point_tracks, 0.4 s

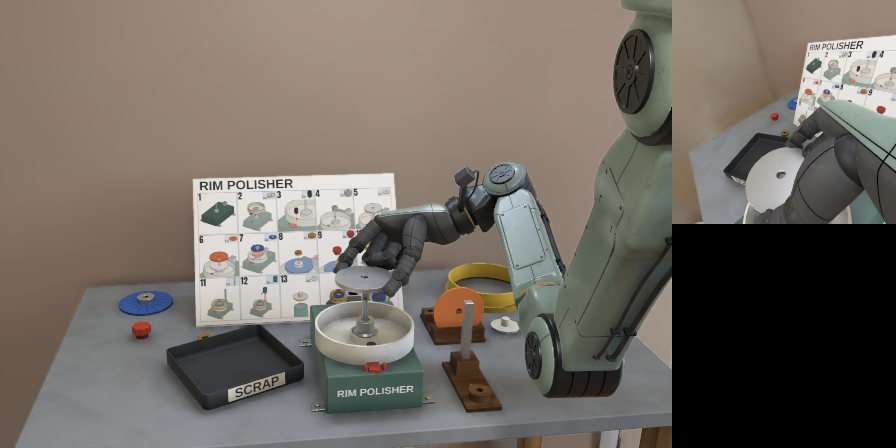R 51 82 1160, -56 77 -29, -69 -24 68, 58, tips 19 6 149, 20 113 151, 8 54 76, -13 51 67. Base. Camera 643, 1 -94 -34
0: (407.5, 216.3, 1.195)
1: (385.4, 282.3, 1.133)
2: (349.6, 267.7, 1.186)
3: (0.019, 0.006, 0.149)
4: (0.020, 0.113, 0.151)
5: (0.008, 0.054, 0.076)
6: (-0.013, 0.051, 0.067)
base: (0.000, 0.000, 0.000)

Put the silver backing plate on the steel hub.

0: (407.7, 220.7, 1.197)
1: (381.2, 284.6, 1.139)
2: (352.5, 272.8, 1.183)
3: (0.020, 0.020, 0.149)
4: (0.020, 0.100, 0.152)
